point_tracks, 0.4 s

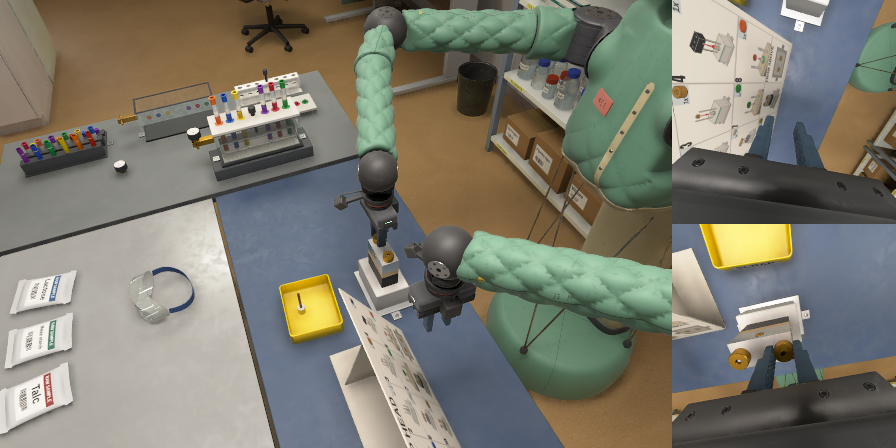R 103 31 1178, 7 68 73, -35 -67 66, 25. L 195 188 940, 6 68 73, 94 -28 18, 29. Camera 1863, -6 -68 -73
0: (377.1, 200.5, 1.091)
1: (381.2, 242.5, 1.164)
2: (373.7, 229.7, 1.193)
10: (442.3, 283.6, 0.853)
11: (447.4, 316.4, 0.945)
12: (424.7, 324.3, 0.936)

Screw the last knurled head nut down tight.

0: (377.2, 200.8, 1.091)
1: (379.3, 239.1, 1.172)
2: (375.7, 233.4, 1.185)
10: (442.4, 283.6, 0.853)
11: (447.5, 316.4, 0.945)
12: (424.7, 324.3, 0.936)
